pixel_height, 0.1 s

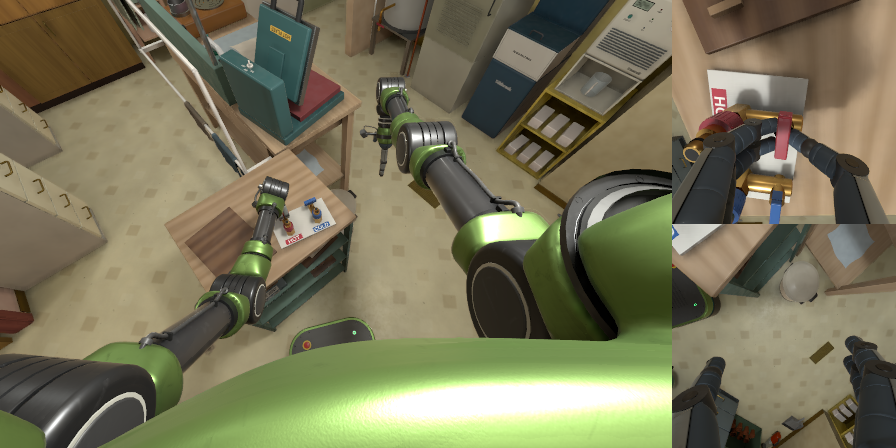R 163 753 651, -1 100 10, -3 -10 99, 126, tips 0 -75 146, 12 74 147, -12 74 147. L -212 890 482, 3 100 -6, -45 7 89, 7, tips 0 11 143, 12 -13 145, -12 -13 145. Base. Camera 955, 0 90 44, 100 0 0

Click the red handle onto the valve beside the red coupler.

R379154202 L281211068500500500493t500469480i500529485m500528485 B500500500
